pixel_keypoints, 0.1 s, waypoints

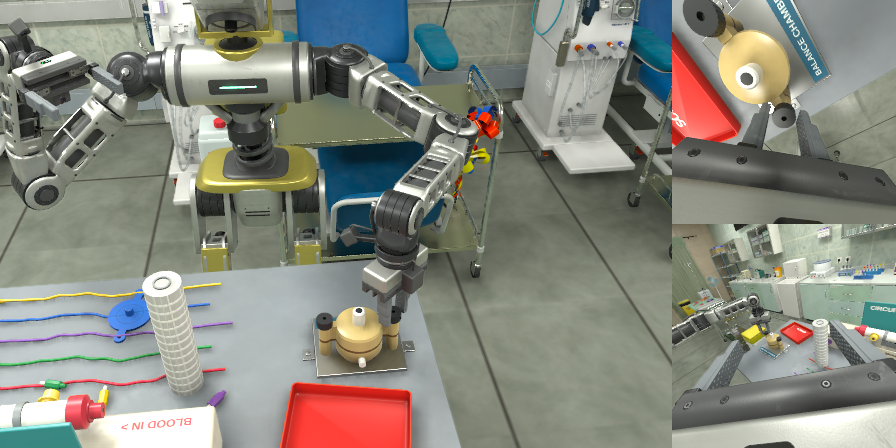R -414 -207 1047, 77 48 -42, -63 47 -62, 110. L 97 149 1071, 1 79 61, 68 -45 58, 34. Camera 867, -2 -79 -61

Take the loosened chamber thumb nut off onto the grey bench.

R210272500 L559549500560624490551633509
